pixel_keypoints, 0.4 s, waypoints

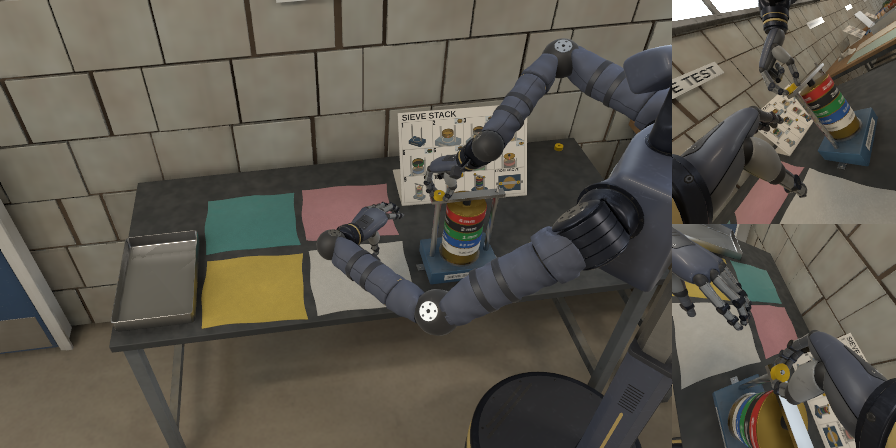R 273 -80 1579, 3 72 69, -75 -44 49, 21, tips 15 27 124, 24 63 125, 7 64 125, -10 43 56, -22 42 51. L 135 23 1568, 41 29 87, -52 85 -4, 96, tips 15 12 123, 21 -106 124, 4 -106 125, -13 -107 122, -28 -104 102. Base. Camera 1324, -3 -72 -69

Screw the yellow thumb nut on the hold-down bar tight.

R606400500605457501598450499t502515496i498492498m500493498r500499500l501499500 L534491500i500500500m500500500
